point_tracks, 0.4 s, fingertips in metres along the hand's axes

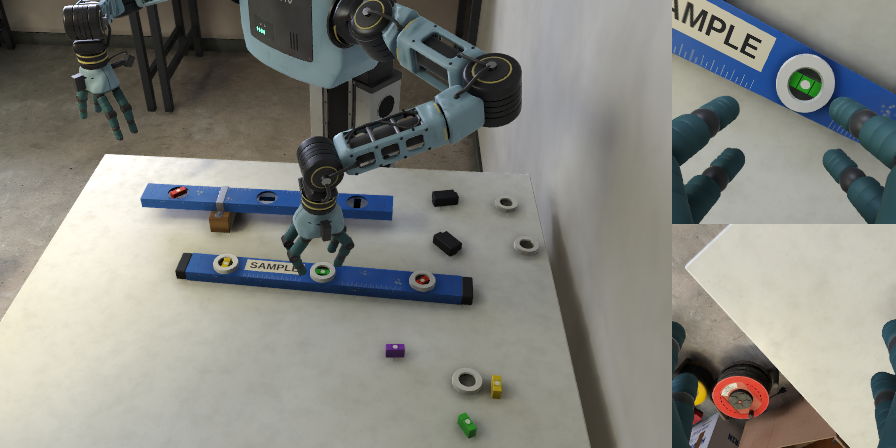R -494 -225 1492, 0 77 63, 75 42 -51, 112, tips 19 -66 131, 19 66 131, -19 66 131, -19 -66 131. L -34 61 1253, -4 71 70, 95 -20 26, 52, tips 19 34 131, 19 -34 131, -19 -34 131, -19 34 131. Base. Camera 929, 0 -77 -63
0: (94.7, 68.5, 1.416)
1: (89.5, 109.1, 1.526)
2: (125.0, 129.9, 1.459)
3 thumb: (0.019, -0.066, 0.131)
4 index: (0.019, 0.066, 0.131)
5 middle: (-0.019, 0.066, 0.131)
6 ring: (-0.019, -0.066, 0.131)
10: (317.6, 208.7, 1.169)
11: (334.8, 252.4, 1.262)
12: (297.1, 260.9, 1.244)
13 thumb: (0.019, 0.034, 0.131)
14 index: (0.019, -0.034, 0.131)
15 middle: (-0.019, -0.034, 0.131)
16 ring: (-0.019, 0.034, 0.131)
base: (0.000, 0.000, 0.000)

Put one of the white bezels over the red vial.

10: (379.2, 242.5, 1.111)
11: (387.5, 282.8, 1.211)
12: (359.8, 304.2, 1.171)
